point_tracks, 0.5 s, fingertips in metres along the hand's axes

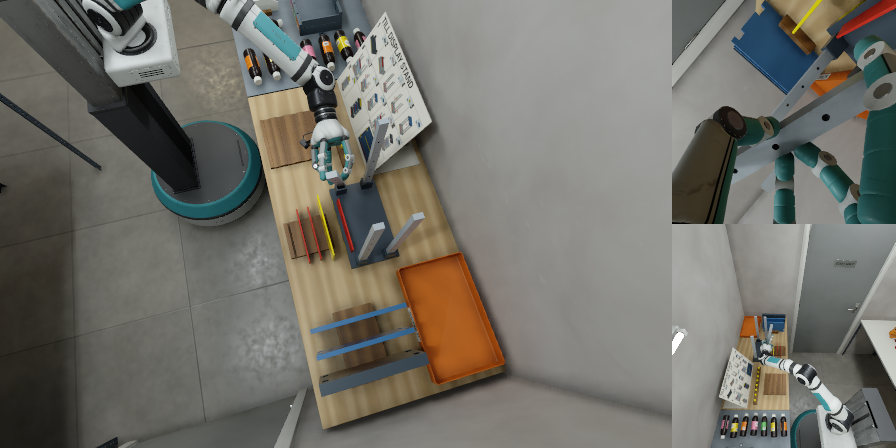R 6 -128 874, 20 98 5, 98 -20 -9, 20, tips 0 -19 146, 89 -29 145, 10 14 145, -10 14 145, -90 -29 145. Base. Camera 1026, 3 -31 -95
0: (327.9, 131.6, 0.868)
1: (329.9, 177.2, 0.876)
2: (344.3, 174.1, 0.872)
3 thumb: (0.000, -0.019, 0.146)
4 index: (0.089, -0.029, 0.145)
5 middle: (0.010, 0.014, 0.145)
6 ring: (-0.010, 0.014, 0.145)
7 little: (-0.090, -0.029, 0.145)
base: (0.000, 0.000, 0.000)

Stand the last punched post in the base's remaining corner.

0: (327.4, 134.1, 0.879)
1: (332.1, 178.6, 0.886)
2: (340.9, 176.7, 0.884)
3 thumb: (0.000, 0.008, 0.127)
5 middle: (0.014, -0.007, 0.136)
6 ring: (-0.015, -0.007, 0.136)
7 little: (-0.089, -0.029, 0.145)
